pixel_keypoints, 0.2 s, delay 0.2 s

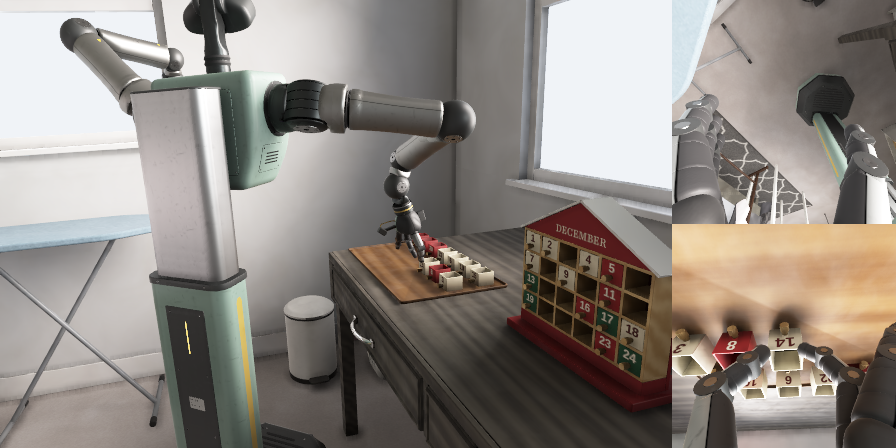R 254 97 1442, 32 90 30, -26 -22 94, 28, tips 0 -24 145, 23 101 131, 0 22 147, -23 103 129. L -551 -272 1653, 5 97 24, 91 5 -41, 126, tips 0 76 145, 23 -74 147, 0 -74 147, -23 -74 147. Base. Camera 1303, -5 -97 -24

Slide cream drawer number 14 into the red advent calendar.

R573512512584567513578561505t500507500i500502498m500493500r500500500 L342334500362385500331386500 B500500500
